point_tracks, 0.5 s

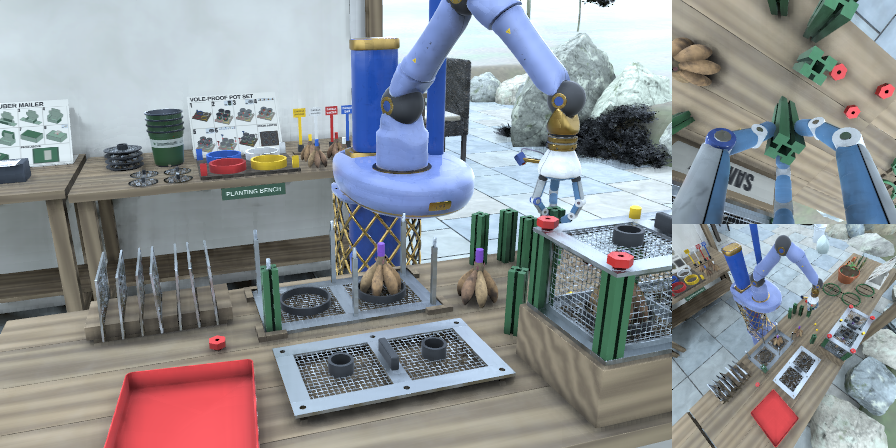R 477 -18 1309, 2 95 33, 96 -11 26, 27, tips 0 -19 145, 20 11 146, -20 11 145. Base. Camera 584, -3 -94 -33
0: (559.0, 161.0, 1.270)
1: (544.1, 216.1, 1.303)
2: (562.8, 213.7, 1.315)
3: (0.000, -0.019, 0.145)
4: (0.020, 0.011, 0.146)
5: (-0.020, 0.011, 0.145)
base: (0.000, 0.000, 0.000)

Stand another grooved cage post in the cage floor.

0: (515.6, 139.8, 1.214)
1: (504.1, 195.8, 1.261)
2: (519.8, 197.5, 1.246)
3: (0.000, -0.007, 0.140)
4: (0.002, 0.002, 0.137)
5: (-0.001, 0.003, 0.136)
